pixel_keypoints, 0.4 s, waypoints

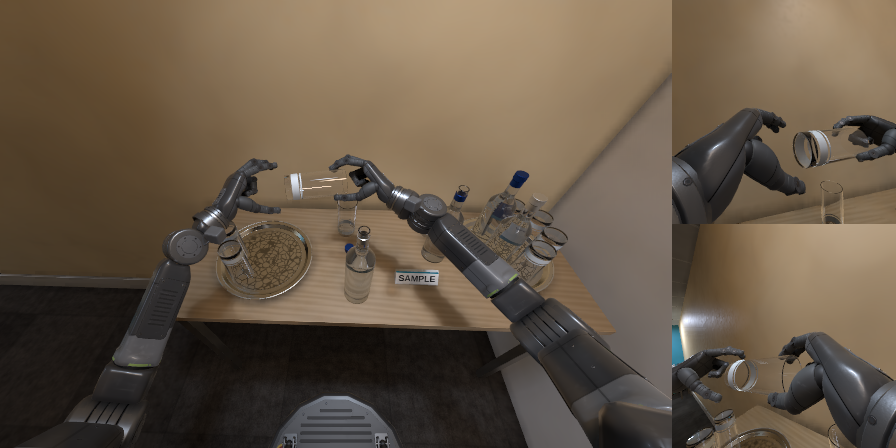R 3 -102 617, -95 12 30, -12 -99 4, 56, tips 14 11 124, 24 81 126, 6 82 125, -10 43 56, -22 42 51. L -150 -85 599, 72 -12 68, 11 99 7, 90, tips 15 6 124, 24 -100 126, 6 -99 125, -10 -40 66, -21 -39 59. Base. Head 0 47. Camera 699, 0 -67 -74

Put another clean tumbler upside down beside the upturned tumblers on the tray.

R549423495502455496499418495t506549483i498476495m499474492r501499501l500500500 L385448500438478500434413501t500500500i500500500m500500500r500500500l500500499 B500500500 E500500
